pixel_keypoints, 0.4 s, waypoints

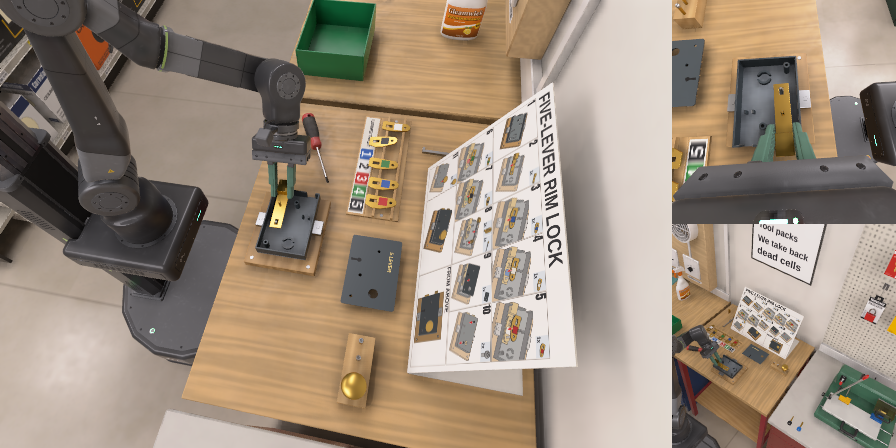R -115 -71 854, -5 87 50, -99 -12 10, 24. Base. Camera 1672, -4 -47 -88

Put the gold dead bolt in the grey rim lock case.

R446377519451457520442456517 B500500500
